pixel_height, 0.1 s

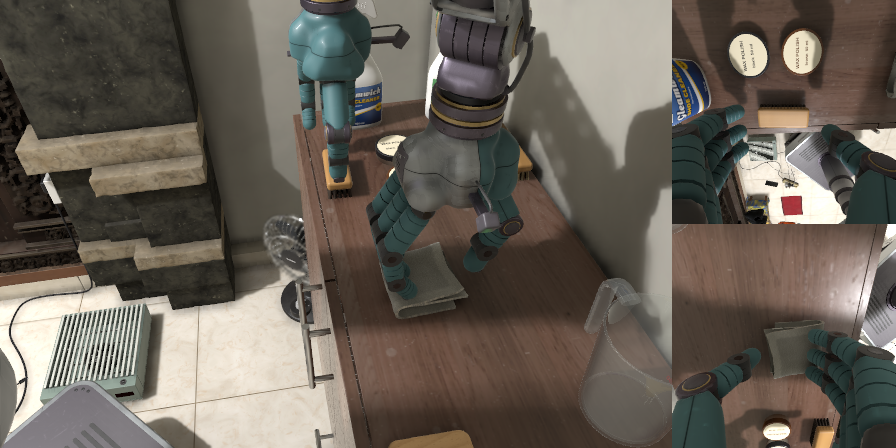R 127 578 552, -4 100 0, -99 -4 -15, 80, tips 0 -56 232, 37 52 235, 0 53 235, -37 52 234. L -24 536 812, -1 100 0, 10 0 -99, 131, tips 0 81 232, 37 -78 235, 0 -78 235, -37 -78 234. Camera 631, -2 67 74, 100 4 0

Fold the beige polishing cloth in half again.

R440254064500500497501t500500500i500500500m500500500r500500500 L332138095500500500501t500501500i500500500m500500500r500500500
